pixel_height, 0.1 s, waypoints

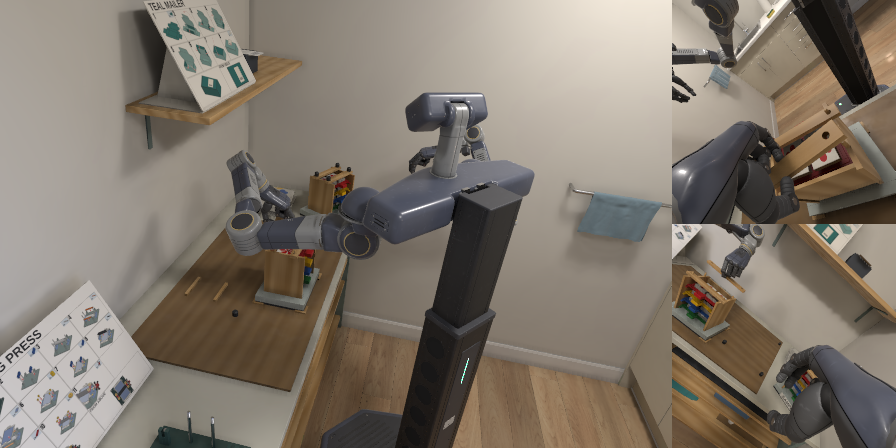R 376 669 1646, -26 97 2, -96 -26 10, 36, tips 15 21 124, 24 72 125, 7 72 125, -10 40 66, -21 39 60. L -116 774 1372, 3 99 11, -100 3 3, 10, tips 17 -29 107, 18 -64 108, 6 -45 63, -10 -43 56, -22 -42 51. Base. Camera 1024, 5 48 88, 100 -9 0

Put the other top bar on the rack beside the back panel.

R419174355500500500499t500499500i500500500m500500500r500500500l500500500 L280227243499510499490t500491496i502511494m500501501r500500500l501501501 B500500500
